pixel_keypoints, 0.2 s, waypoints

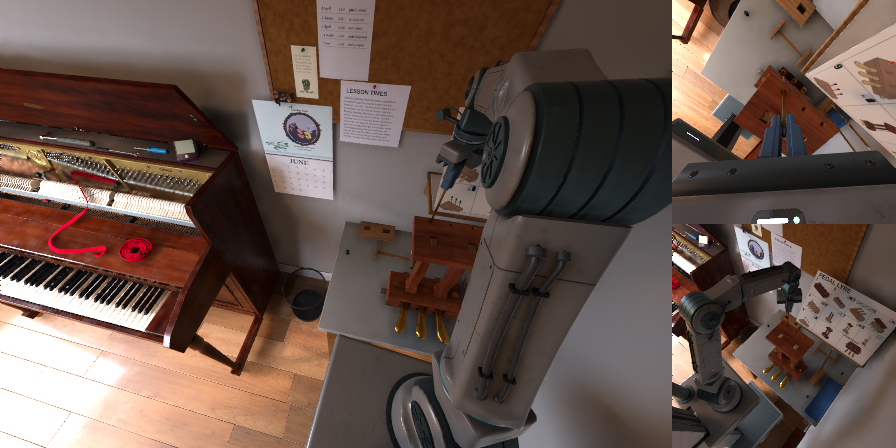R 289 -104 617, 0 65 76, 84 -41 35, 5. Base. Camera 920, 0 -65 -76

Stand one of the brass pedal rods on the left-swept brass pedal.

R628378507607442508611439504
